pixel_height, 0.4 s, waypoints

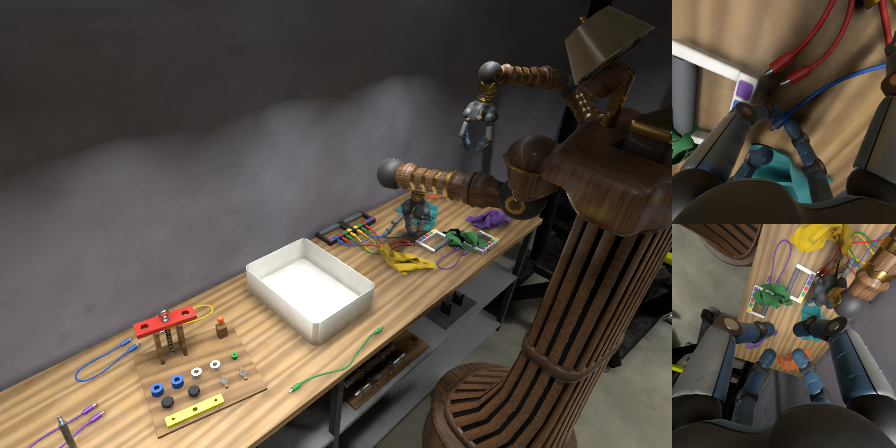R 583 684 1678, 0 100 0, -41 0 91, 44, tips 0 -32 178, 31 0 179, 0 31 178, -32 0 179. L 408 1143 1732, 0 100 0, -90 0 -43, 163, tips 0 148 155, 15 0 178, 0 -34 132, -14 -1 177. Base. Camera 1170, 3 54 84, 100 -5 0

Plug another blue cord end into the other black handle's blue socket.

R473145486500500500501t500500500i500500500m500500500r500500500 L411230033500500500499t500500500i492500496m500500500r507500496 B500500500
